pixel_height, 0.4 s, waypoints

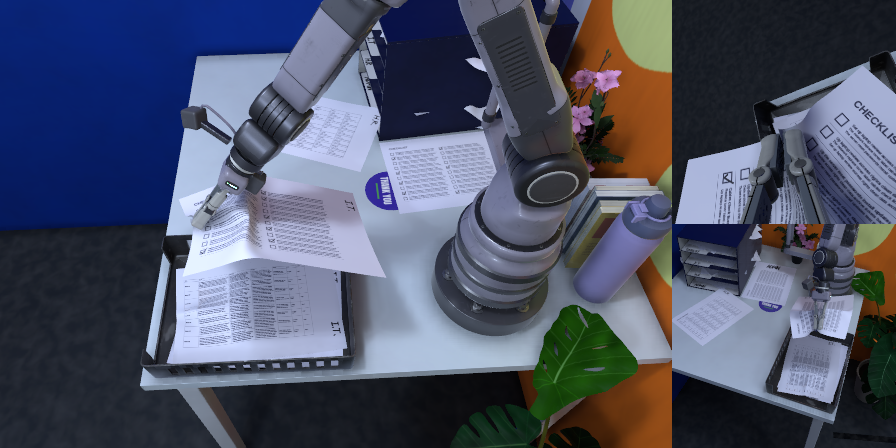R -189 577 438, -61 77 -20, -1 25 97, 2. Camera 857, 0 81 59, 100 0 0

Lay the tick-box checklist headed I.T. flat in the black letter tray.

R175268139499510500499
